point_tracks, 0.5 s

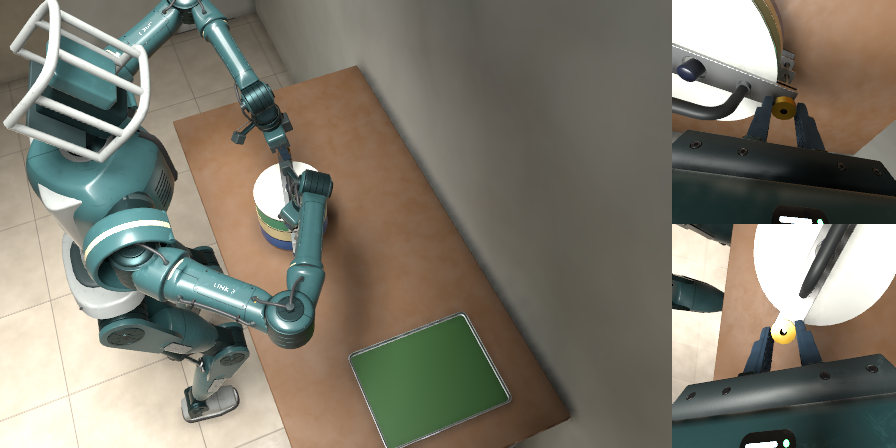R -95 -12 1489, -25 31 92, 66 -64 40, 29. L -132 -186 1609, 21 46 86, -33 -80 51, 29. Base. Camera 1435, -1 -53 -85
0: (304.8, 200.3, 1.379)
1: (287.1, 224.8, 1.479)
2: (301.4, 211.5, 1.498)
10: (268.5, 120.8, 1.505)
11: (279.9, 142.2, 1.621)
12: (285.5, 156.5, 1.596)
base: (0.000, 0.000, 0.000)

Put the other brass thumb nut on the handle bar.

0: (305.1, 202.6, 1.387)
1: (291.6, 222.9, 1.493)
2: (297.5, 217.2, 1.501)
10: (268.6, 121.5, 1.507)
11: (281.5, 147.0, 1.616)
12: (283.8, 153.0, 1.606)
